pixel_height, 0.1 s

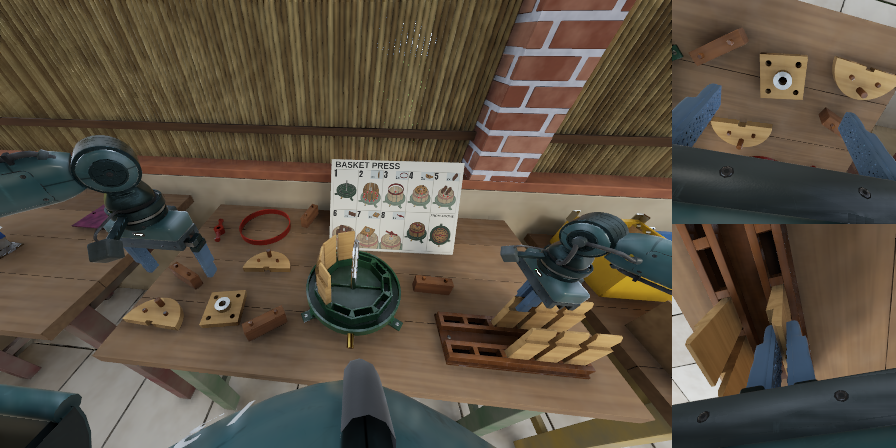R 410 453 266, -1 100 1, 10 0 100, 7. L -297 337 274, 0 100 0, -100 0 9, 110. Base. Camera 572, 0 64 77, 100 0 0

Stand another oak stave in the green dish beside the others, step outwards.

R525297141500500500493 L179266236
